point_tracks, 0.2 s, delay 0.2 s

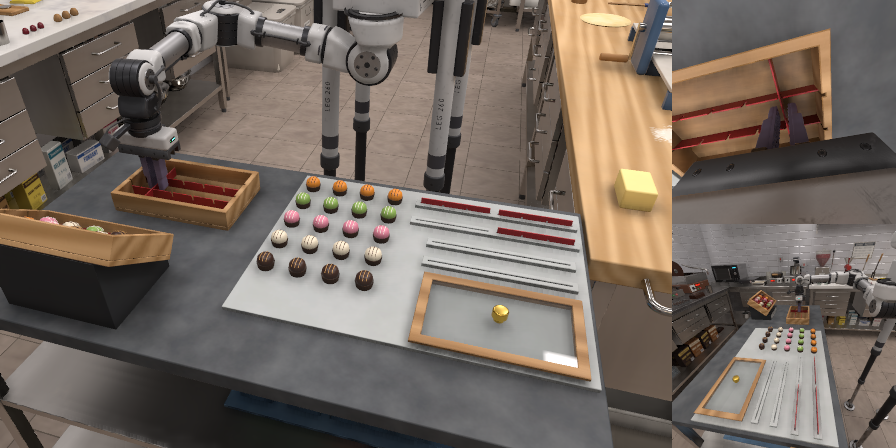R -368 -86 1090, 0 80 60, -96 -17 22, 13. Base. Camera 603, 0 -81 -59
0: (144.2, 128.6, 1.018)
1: (164.0, 182.4, 1.087)
2: (149.8, 180.0, 1.094)
base: (0.000, 0.000, 0.000)

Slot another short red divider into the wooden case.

0: (143.1, 123.2, 1.011)
1: (163.2, 177.7, 1.080)
2: (148.8, 175.3, 1.087)
